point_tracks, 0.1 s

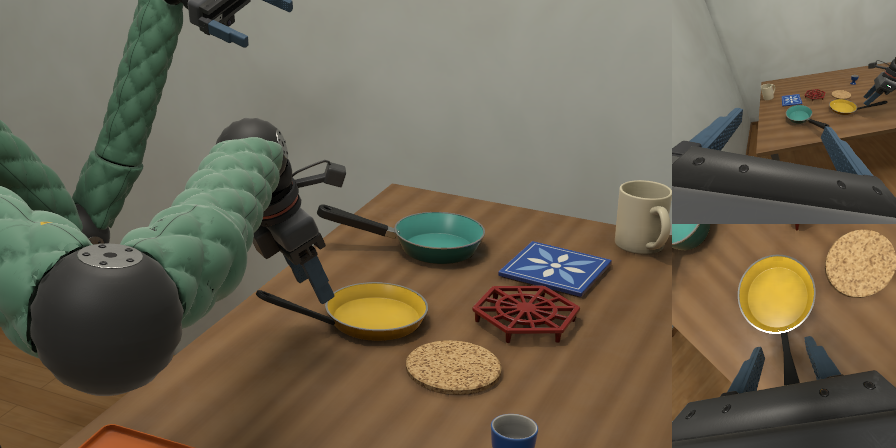R -31 76 1443, 35 77 54, 46 36 -81, 57. L -121 -339 1845, 81 43 -39, -58 59 -56, 110. Camera 729, 0 -92 -40
0: (277.4, 209.8, 1.379)
1: (298.9, 269.5, 1.474)
2: (324.9, 293.1, 1.412)
10: (207.9, -4.4, 1.892)
11: (238.3, 40.1, 1.809)
12: (286.5, 2.0, 1.881)

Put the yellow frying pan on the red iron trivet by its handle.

0: (281.6, 232.4, 1.394)
1: (302.6, 290.1, 1.490)
2: (328.5, 314.3, 1.427)
10: (208.1, -4.3, 1.892)
11: (238.5, 40.1, 1.809)
12: (286.6, 2.1, 1.881)
